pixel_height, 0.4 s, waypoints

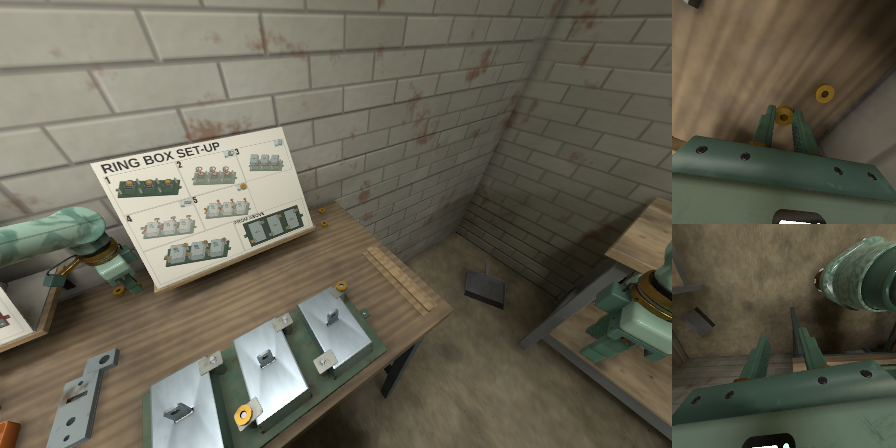R 435 402 161, 0 100 0, -74 0 -67, 40. L -541 525 355, -1 100 1, -80 -1 60, 24. Base. Camera 570, 0 65 76, 100 0 0

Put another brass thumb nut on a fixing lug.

R595341169 L110266135499499499476 B500500500
